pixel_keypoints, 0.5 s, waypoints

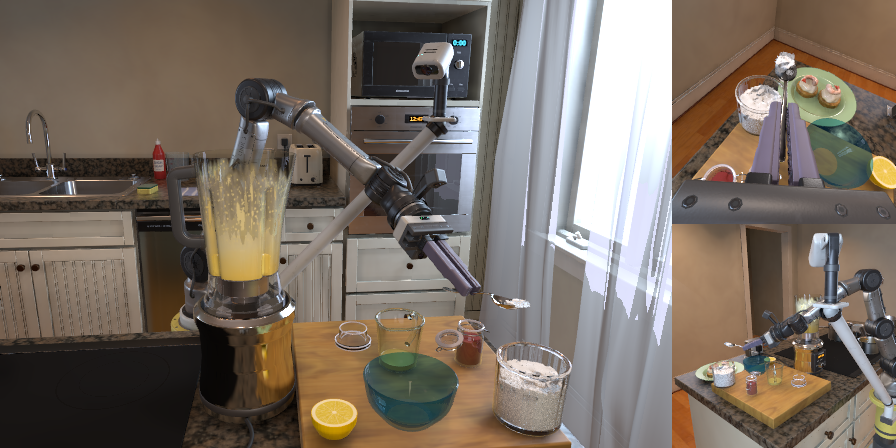R 185 87 705, 42 63 -65, -86 3 -52, 6. Camera 464, 1 -97 -25

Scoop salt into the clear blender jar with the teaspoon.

R543431511581505501568505509
